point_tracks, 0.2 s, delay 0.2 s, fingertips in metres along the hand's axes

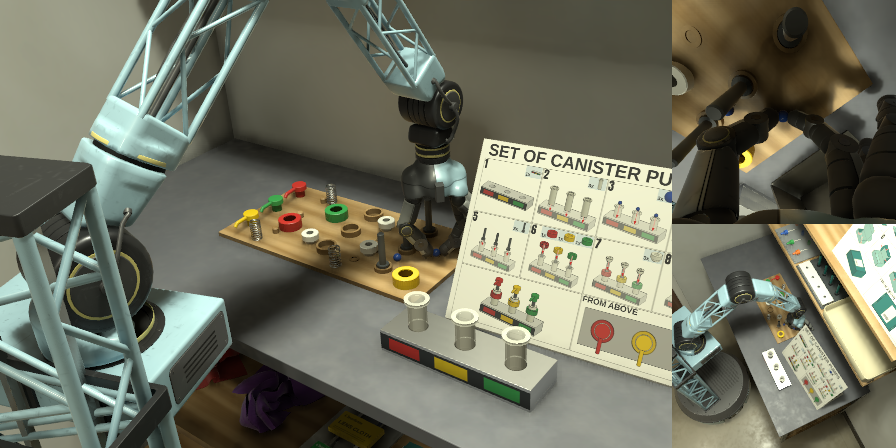R 185 39 1467, 10 88 47, 99 -12 1, 9, tips 0 -18 176, 30 113 166, 0 14 178, -30 113 166. Camera 1637, -10 -87 -48
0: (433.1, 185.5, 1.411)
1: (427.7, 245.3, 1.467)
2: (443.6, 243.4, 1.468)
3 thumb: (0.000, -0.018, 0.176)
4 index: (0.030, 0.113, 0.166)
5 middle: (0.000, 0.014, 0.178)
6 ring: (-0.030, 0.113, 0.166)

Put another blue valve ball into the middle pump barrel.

0: (415.5, 160.1, 1.373)
1: (413.3, 222.2, 1.429)
2: (424.4, 220.9, 1.430)
3 thumb: (0.000, -0.012, 0.173)
4 index: (0.030, 0.101, 0.174)
5 middle: (0.000, 0.002, 0.173)
6 ring: (-0.030, 0.101, 0.174)
